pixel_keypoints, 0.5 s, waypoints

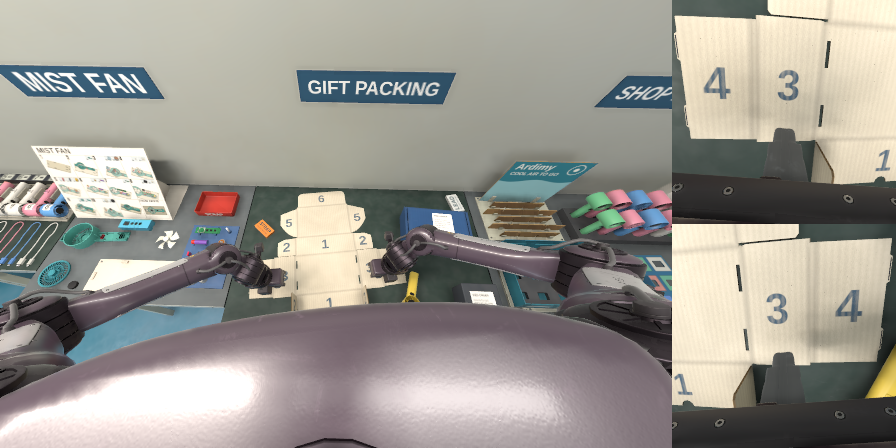R 150 178 787, -13 45 88, 98 -6 18, 0. L -203 208 770, 12 43 90, 99 -11 -8, 0. Base. Head -6 60. Camera 1639, 0 -49 -87

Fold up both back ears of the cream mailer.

R548513603538534588545532589 L426530605439548589434548588 B500500500 E500500
